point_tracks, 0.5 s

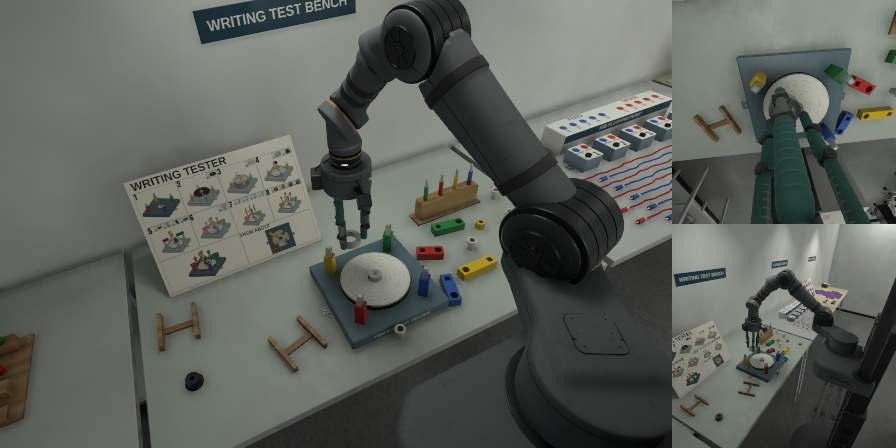R 31 24 917, 6 74 67, 44 -62 65, 47. Base. Camera 786, -7 -75 -66
0: (346.4, 191.6, 0.836)
1: (342.4, 243.1, 0.895)
2: (354.8, 224.2, 0.938)
base: (0.000, 0.000, 0.000)

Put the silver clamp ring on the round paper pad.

0: (373.7, 218.6, 0.843)
1: (368.6, 267.7, 0.902)
2: (379.1, 249.0, 0.943)
